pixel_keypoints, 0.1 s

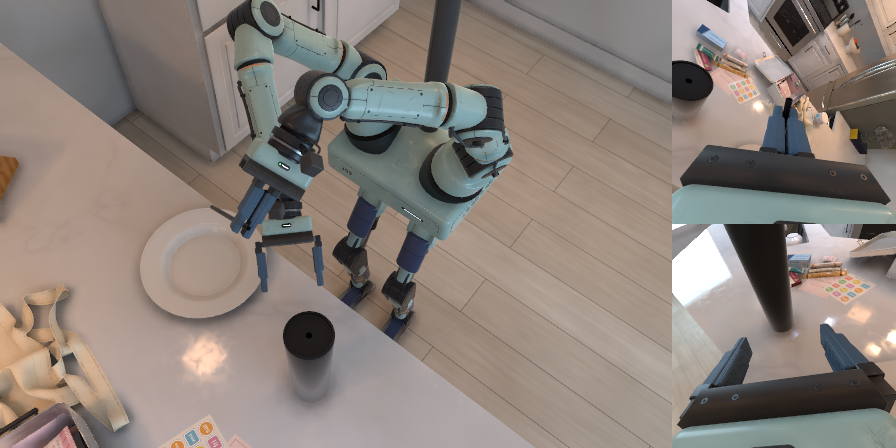R -83 111 1164, 11 99 -7, -99 11 -10, 94. L -137 3 904, -52 85 7, -81 -46 -37, 7. Camera 1186, 2 -54 -84

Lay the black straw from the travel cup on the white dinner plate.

R436447522472533527414543527 L440424552394516563411526569
